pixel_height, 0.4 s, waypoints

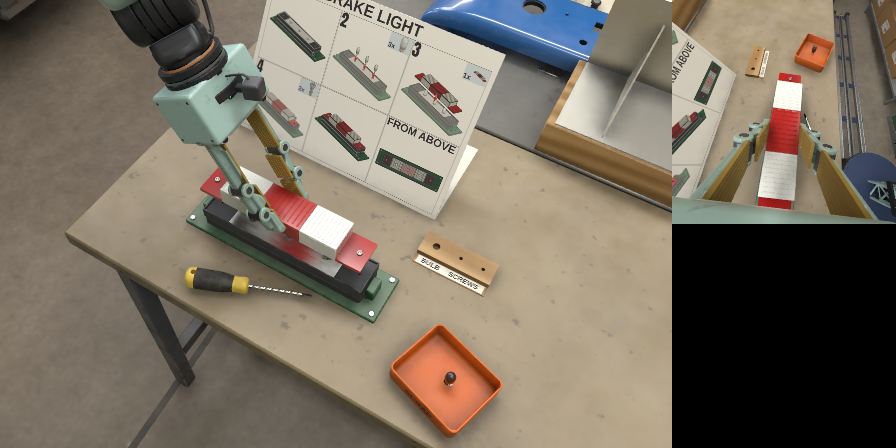R -60 763 543, 43 87 -24, -50 0 -86, 54. Camera 890, 2 83 55, 100 -3 0

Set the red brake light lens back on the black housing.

R283216096499500499494
